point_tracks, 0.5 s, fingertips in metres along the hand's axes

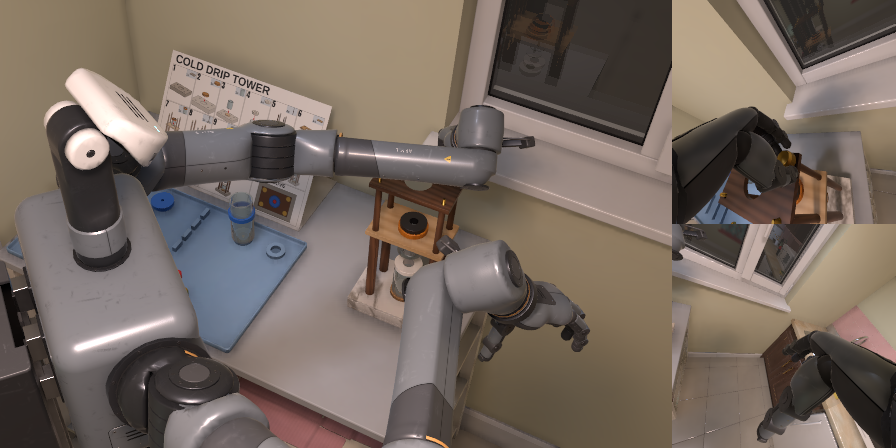R 253 154 1219, -3 69 72, 92 -27 30, 96, tips 17 -13 122, 29 106 123, 6 107 125, -18 107 121. L 232 -95 1704, -2 69 72, 17 71 -68, 27, tips 17 -25 123, 26 -69 125, 6 -68 125, -13 -40 66. Base. Camera 2315, 3 -69 -72
0: (542.1, 279.9, 1.133)
1: (486.9, 351.6, 1.202)
2: (561.0, 324.9, 1.237)
3 thumb: (0.017, -0.013, 0.122)
4 index: (0.029, 0.106, 0.123)
5 middle: (0.006, 0.107, 0.125)
6 ring: (-0.018, 0.107, 0.121)
10: (467.3, 122.0, 1.617)
11: (462.4, 180.4, 1.687)
12: (455.9, 163.4, 1.720)
13 thumb: (0.017, -0.025, 0.123)
14 index: (0.026, -0.069, 0.125)
15 middle: (0.006, -0.068, 0.125)
16 ring: (-0.013, -0.040, 0.066)
base: (0.000, 0.000, 0.000)

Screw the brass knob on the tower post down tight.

0: (541.6, 279.6, 1.132)
1: (486.4, 351.2, 1.202)
2: (560.5, 324.5, 1.236)
10: (467.4, 121.8, 1.617)
11: (463.8, 179.9, 1.687)
12: (453.3, 163.7, 1.718)
13 thumb: (0.016, -0.025, 0.124)
14 index: (0.025, -0.069, 0.125)
